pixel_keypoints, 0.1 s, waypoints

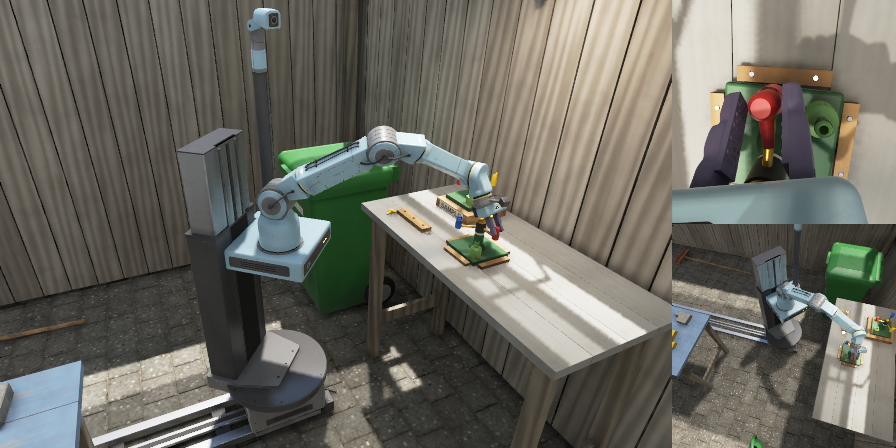R 513 23 1439, 34 94 0, -79 28 -54, 27. Base. Camera 832, 0 -88 -48

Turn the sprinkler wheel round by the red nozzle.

R644456500660505500652511500 B500500500
